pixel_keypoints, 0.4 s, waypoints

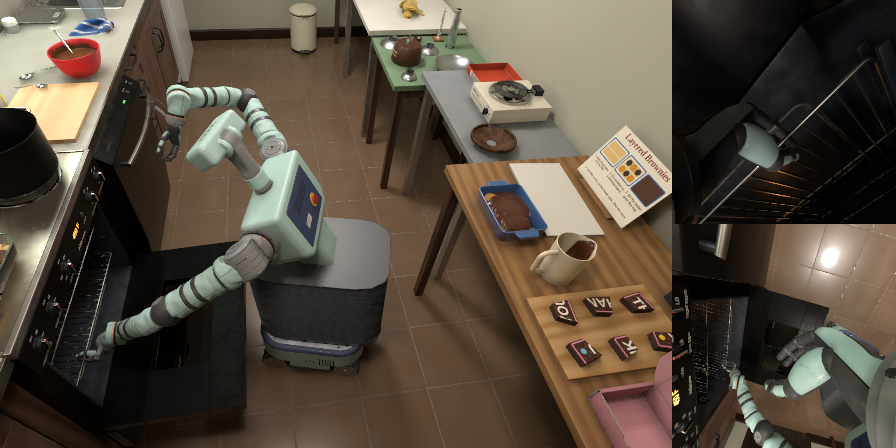R -609 -243 1429, -40 86 -32, 10 39 92, 32, tips 13 17 104, 18 61 105, 3 62 106. L -901 471 1437, -98 17 -2, -10 -64 -76, 0, tips 12 -27 104, 18 -39 104, 3 -40 103. Base. Camera 1858, 4 -66 -75

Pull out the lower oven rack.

R344355500322388496331402503t499500500i500501500m500501499 L280688501246697504247698499t504467484i498520488m501508495 B500500500
